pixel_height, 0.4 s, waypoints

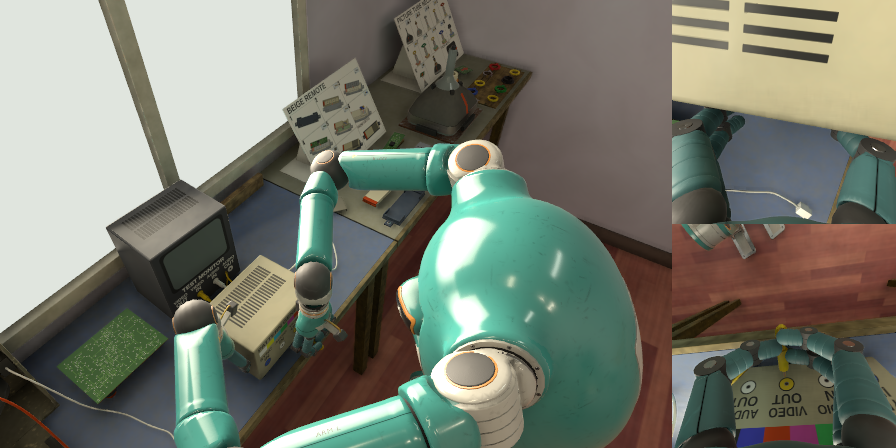R -49 935 554, -2 100 2, -62 0 -79, 0, tips 0 -11 130, 12 1 131, -12 8 131. L -242 907 510, 0 96 26, 87 13 -47, 90, tips 0 54 145, 12 -53 146, -12 -53 147. Base. Camera 967, 0 71 71, 100 0 0

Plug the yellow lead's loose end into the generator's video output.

R311340033499495498500t500515490i500489493m500488493 L223355059500500500501t500500500i500500500m500500500 B500500500
